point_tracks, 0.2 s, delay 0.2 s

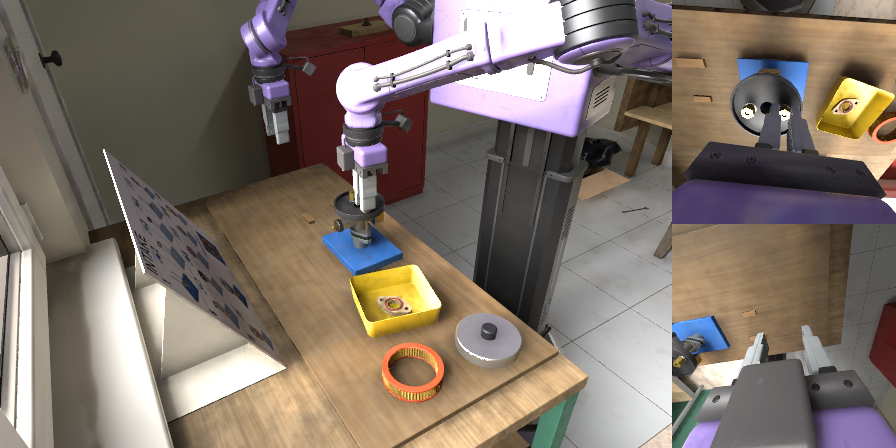R -131 -204 1072, 6 83 55, -47 -46 75, 50. L 55 -44 897, 6 83 55, 36 50 -79, 15. Base. Camera 606, -6 -83 -55
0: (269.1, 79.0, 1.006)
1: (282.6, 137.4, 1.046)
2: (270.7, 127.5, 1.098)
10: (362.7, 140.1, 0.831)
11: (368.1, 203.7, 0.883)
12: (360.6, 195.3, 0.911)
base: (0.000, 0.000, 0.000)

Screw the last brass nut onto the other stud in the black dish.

0: (269.1, 79.0, 1.006)
1: (282.6, 137.3, 1.046)
2: (270.7, 127.5, 1.098)
10: (362.6, 140.2, 0.831)
11: (369.1, 205.2, 0.879)
12: (359.6, 194.0, 0.915)
